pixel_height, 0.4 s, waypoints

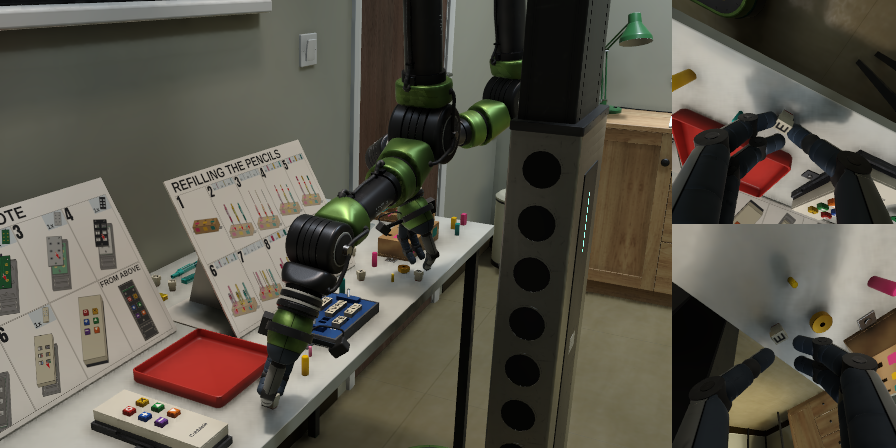R 183 556 1457, 18 94 29, -49 -17 86, 18, tips 0 -18 146, 12 17 147, -12 17 147. L -91 575 959, -27 94 21, -16 17 -97, 5, tips 0 12 145, 12 -15 147, -12 -5 145. Base. Camera 604, 0 31 95, 100 -1 0

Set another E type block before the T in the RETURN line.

R420258047500500500501t500499500i500500500m500500500 L272319137505463489495t500497499i500505499m500500500 B500500500
